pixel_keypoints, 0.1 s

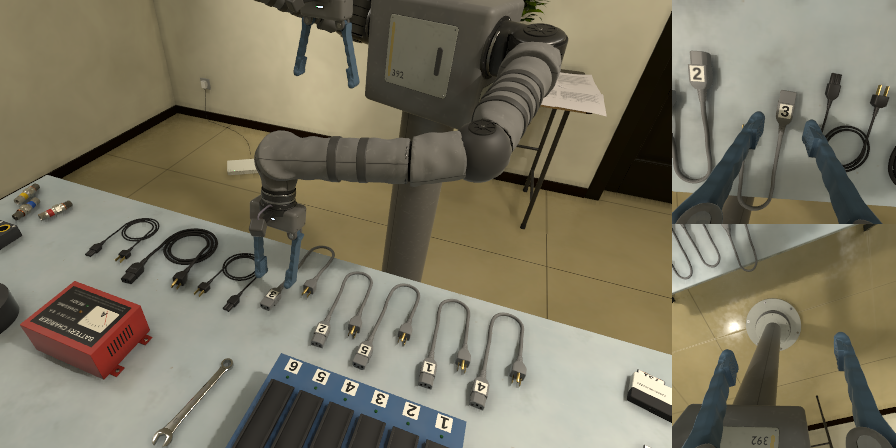R -23 -326 917, -3 79 61, -86 -32 38, 124. L -123 102 848, -10 87 48, -91 -28 32, 51. Camera 667, 3 -79 -61

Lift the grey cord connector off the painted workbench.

L442508516427576514453590517
